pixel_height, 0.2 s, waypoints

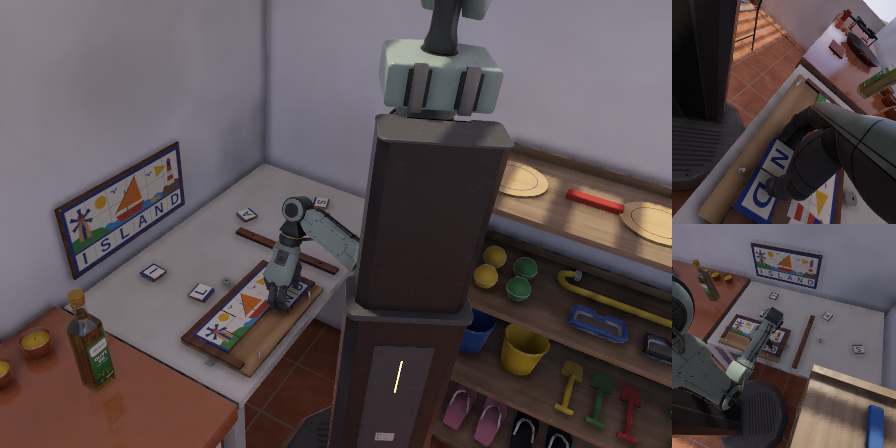R -51 1105 1152, 9 98 18, -44 21 -87, 63, tips 20 15 149, 31 97 150, 8 97 150, -14 49 74. Base. Camera 1145, 5 59 81, 100 -8 0

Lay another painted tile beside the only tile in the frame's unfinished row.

R288293040500500500499t500500500i500499500m500499500r500500500 B500500500
